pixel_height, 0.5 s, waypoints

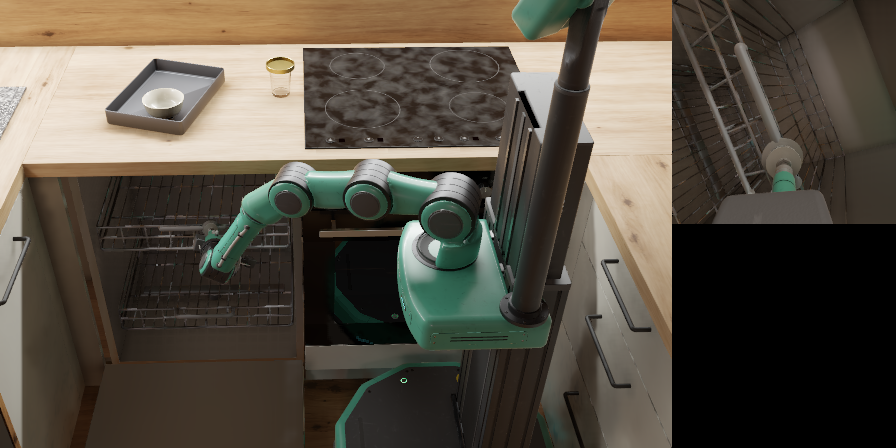R -311 1309 1633, -20 31 93, 29 -89 36, 40. Camera 1373, 1 62 78, 100 -1 0

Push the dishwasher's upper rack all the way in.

R210216066500500500500
